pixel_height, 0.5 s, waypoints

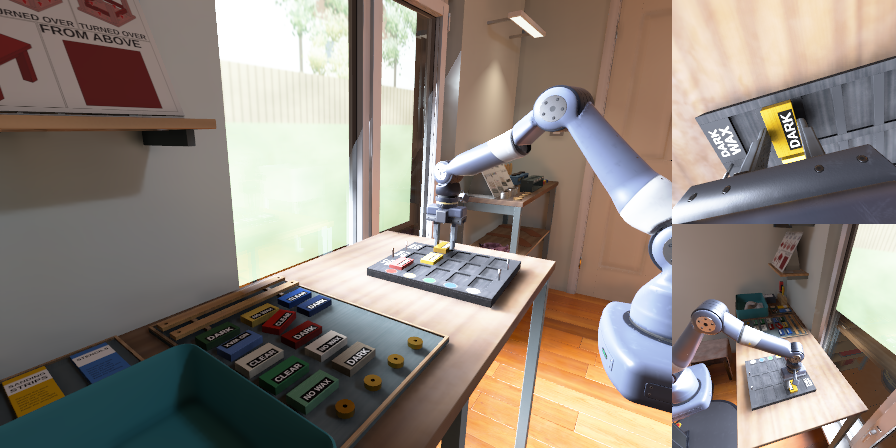R 336 343 1089, 0 100 0, 80 0 -60, 39. Base. Camera 395, 0 24 97, 100 1 0

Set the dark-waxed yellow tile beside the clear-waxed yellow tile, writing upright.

R443243051500500500491 B500500500
